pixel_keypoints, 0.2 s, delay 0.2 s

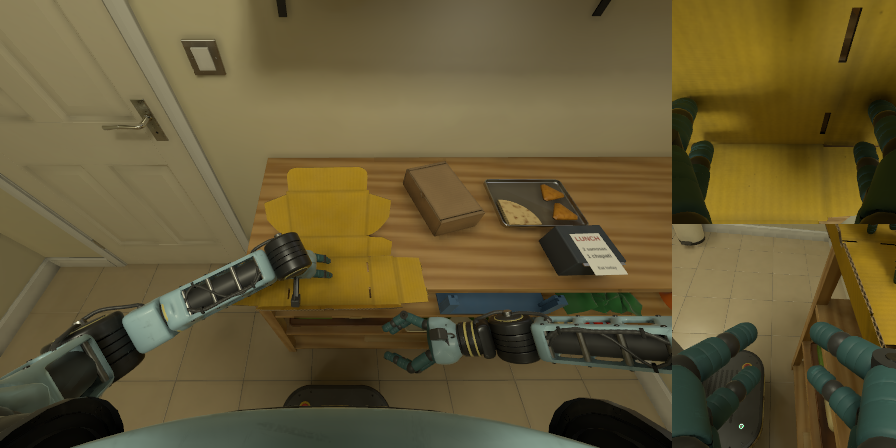R 121 250 559, -85 25 47, 1 -87 50, 36, tips 19 -26 131, 19 26 131, -19 26 131, -19 -26 131. L -86 114 683, 0 26 97, -100 0 0, 112, tips 18 67 131, 19 -68 130, -19 -64 132, -19 64 132. Base. Head 0 54. Camera 1501, 0 -58 -81

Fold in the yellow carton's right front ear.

R625658546568686522564651522t500500500i500500500m500499500r500500500 L459558512442565510489565509t501494502i500508503m500504501r500496501 B500500500
